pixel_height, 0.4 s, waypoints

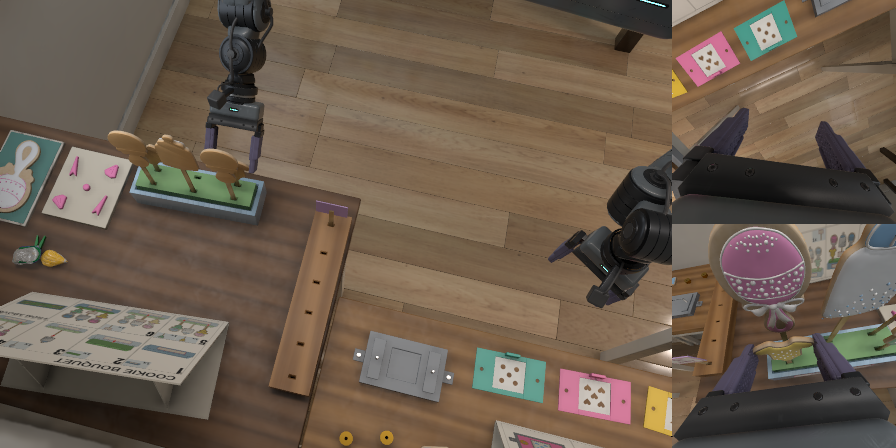R -199 1029 526, -16 65 -74, -98 -1 20, 77. L 430 971 276, -11 99 0, -67 -7 74, 94. Base. Camera 1194, 1 93 36, 100 -1 0

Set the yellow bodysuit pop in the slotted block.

R231161161500500500510 L578275222 B500500500
